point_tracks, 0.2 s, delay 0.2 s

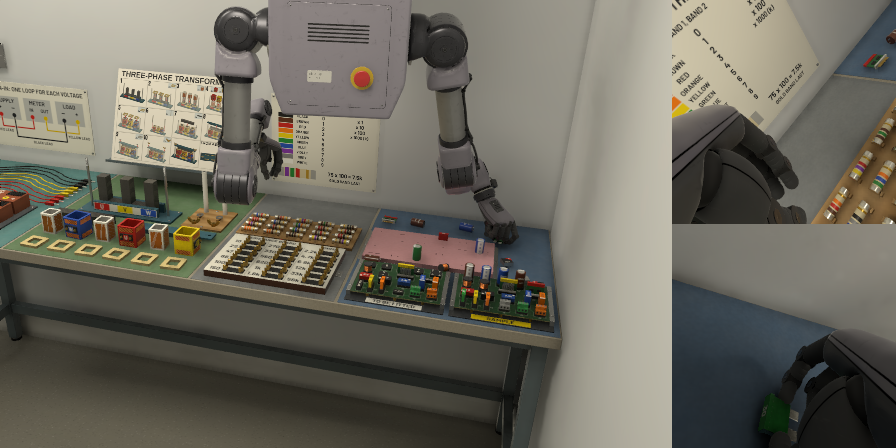R 486 57 1941, -2 92 40, 63 32 -71, 12, tips 15 26 108, 22 64 110, 5 43 67, -11 40 59, -27 38 54. L -194 -149 1929, 0 91 41, -61 33 -72, 15, tips 15 -32 125, 22 -62 125, 5 -62 125, -11 -40 66, -27 -38 60. Base. Camera 844, 3 -91 -42
0: (502.7, 204.8, 1.894)
1: (493.6, 240.3, 1.953)
2: (502.3, 244.0, 1.930)
3: (0.015, 0.026, 0.108)
4: (0.022, 0.064, 0.110)
5: (0.005, 0.043, 0.067)
6: (-0.011, 0.040, 0.059)
7: (-0.027, 0.038, 0.054)
10: (267.7, 133.5, 1.880)
11: (265.4, 174.3, 1.917)
12: (273.5, 171.0, 1.942)
13: (0.015, -0.032, 0.125)
14: (0.022, -0.062, 0.125)
15: (0.005, -0.062, 0.125)
16: (-0.011, -0.040, 0.066)
17: (-0.027, -0.038, 0.060)
base: (0.000, 0.000, 0.000)

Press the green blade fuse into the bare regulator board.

0: (505.2, 189.1, 1.875)
1: (493.9, 226.0, 1.927)
2: (499.6, 228.4, 1.914)
3: (0.016, 0.028, 0.107)
4: (0.022, 0.059, 0.107)
5: (0.005, 0.044, 0.064)
6: (-0.011, 0.041, 0.057)
7: (-0.027, 0.039, 0.052)
10: (270.3, 136.1, 1.884)
11: (275.6, 177.7, 1.906)
12: (283.3, 173.5, 1.937)
13: (0.015, -0.030, 0.125)
14: (0.022, -0.065, 0.125)
15: (0.005, -0.065, 0.125)
16: (-0.012, -0.040, 0.065)
